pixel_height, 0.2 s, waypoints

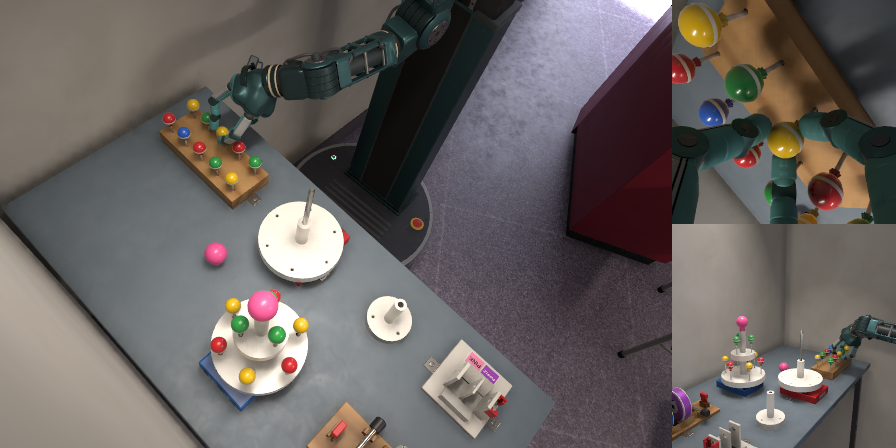R -104 830 644, -52 83 -20, 80 39 -46, 23, tips 0 -19 153, 18 11 153, -16 9 153. Camera 913, 14 87 47, 99 -15 0

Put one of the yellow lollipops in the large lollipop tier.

R222130084500500500484t500506496i490494495m508495495
